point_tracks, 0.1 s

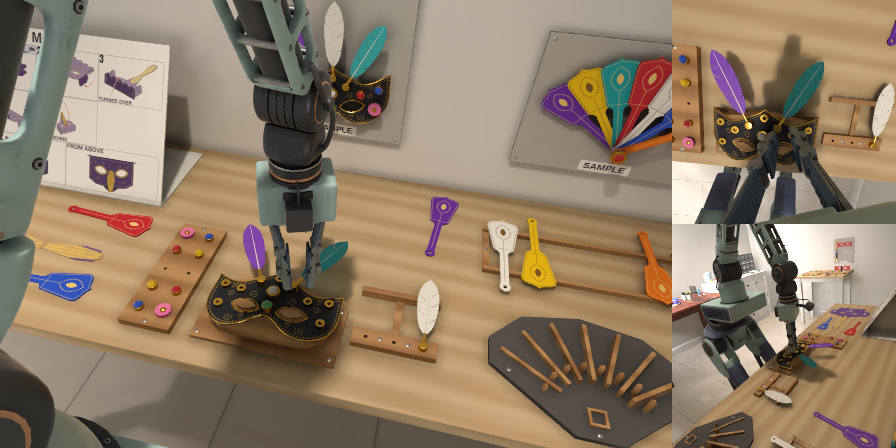R -55 72 694, -3 74 67, 99 -7 13, 21. Camera 615, 3 -74 -67
0: (295.8, 209.9, 0.614)
1: (283.4, 273.7, 0.692)
2: (311.7, 271.4, 0.697)

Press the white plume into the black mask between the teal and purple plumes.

0: (333.5, 220.2, 0.605)
1: (316.8, 282.7, 0.684)
2: (345.4, 282.3, 0.686)
